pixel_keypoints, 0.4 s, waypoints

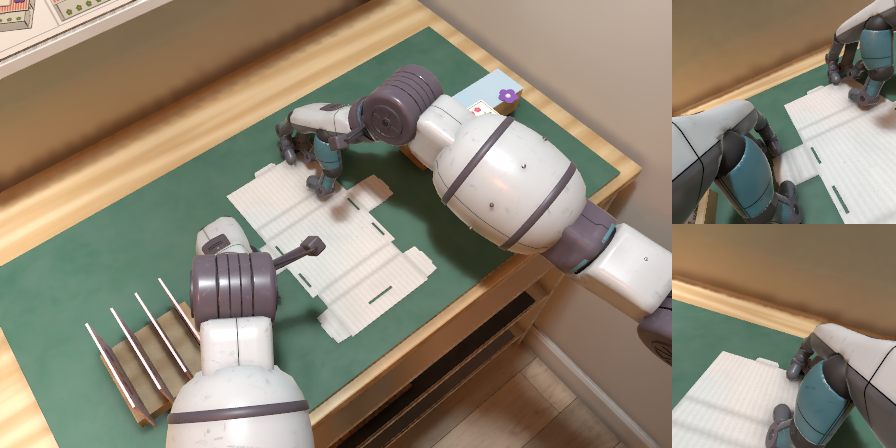R -55 -81 965, -27 67 70, -59 -68 43, 23, tips 25 28 133, 25 89 135, 8 54 93. L -122 71 867, 17 41 89, 61 67 -43, 23, tips 25 -28 137, 24 -90 140, 9 -54 80. Base. Camera 1579, -2 -54 -84

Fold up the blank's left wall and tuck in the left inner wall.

R484345509474445508457416509t497496503i500499500m500500499 L388525505421583508410562501t500495494i502507493m500499498 B500500500
